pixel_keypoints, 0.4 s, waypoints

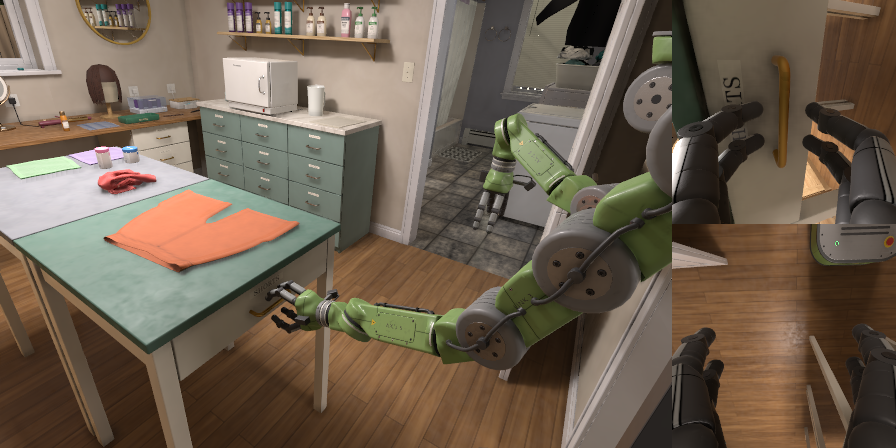R 449 -17 1070, -5 89 45, -57 34 -75, 126, tips 18 -74 147, 18 74 147, -18 74 147, -18 -74 147. L -148 206 935, -80 0 60, 21 94 28, 40, tips 18 28 147, 18 -28 146, -18 -28 146, -18 28 146. Base. Camera 653, 5 -89 -45

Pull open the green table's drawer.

R661432500 L474627506442634507435601505t500500500i500500500m500500500r500500500 B500500500
